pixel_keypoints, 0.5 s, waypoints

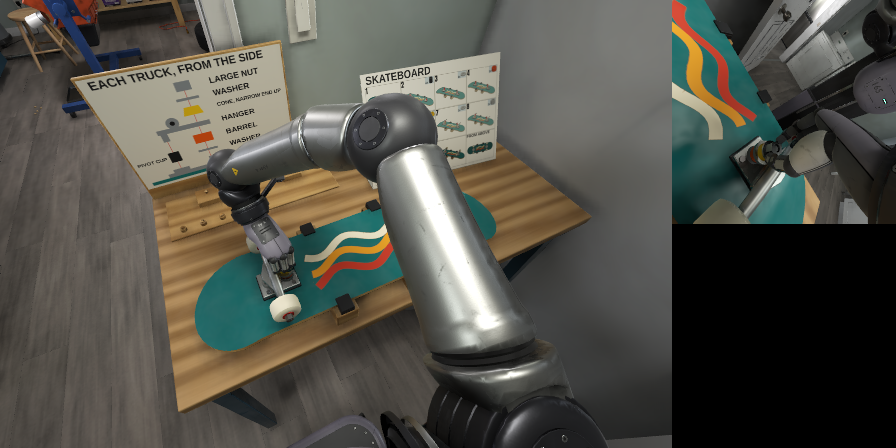R -102 75 592, 0 62 79, 63 61 -48, 9, tips 13 24 104, 13 54 105, 5 36 62, -9 34 56. Base. Head -25 52. Camera 636, 0 -62 -79

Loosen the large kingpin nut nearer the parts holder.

R438499499443553491452557509t501506499i501492498m500500499r500500499 B500500500
